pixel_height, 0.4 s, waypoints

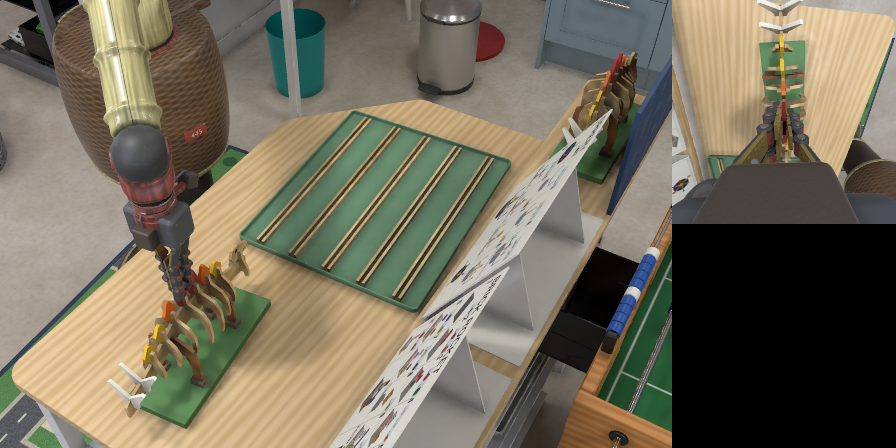R -294 957 829, 1 100 1, -90 0 43, 6. Base. Camera 1171, -2 71 71, 100 3 0

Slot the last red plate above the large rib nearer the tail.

R177282214500500500510 B500500500
